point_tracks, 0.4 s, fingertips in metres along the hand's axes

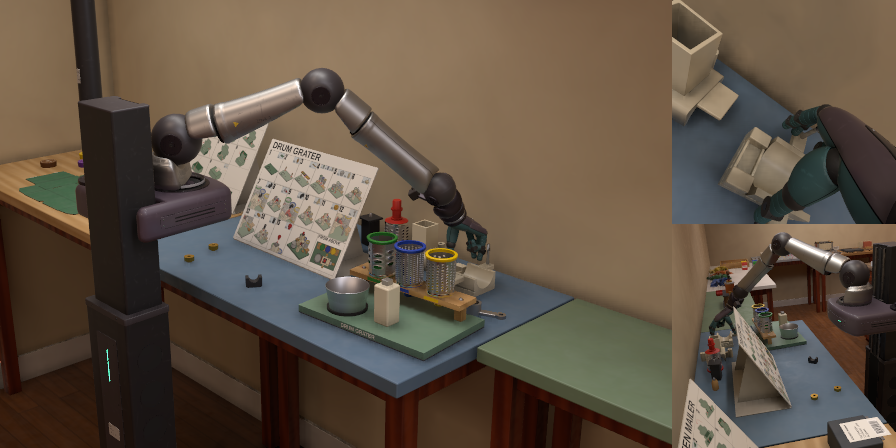R 308 88 2253, 0 95 32, 74 -22 64, 96, tips 15 -10 124, 24 103 125, 6 103 125, -10 40 66, -21 39 59. Base. Camera 1759, 0 -95 -32
0: (463.6, 212.5, 2.214)
1: (445.5, 265.0, 2.216)
2: (476.3, 253.6, 2.290)
3 thumb: (0.015, -0.010, 0.124)
4 index: (0.024, 0.103, 0.125)
5 middle: (0.006, 0.103, 0.125)
6 ring: (-0.010, 0.040, 0.066)
7 little: (-0.021, 0.039, 0.059)
base: (0.000, 0.000, 0.000)

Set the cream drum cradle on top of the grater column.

0: (462.3, 217.7, 2.218)
1: (444.6, 270.1, 2.220)
2: (475.4, 258.4, 2.294)
4 index: (0.023, 0.104, 0.124)
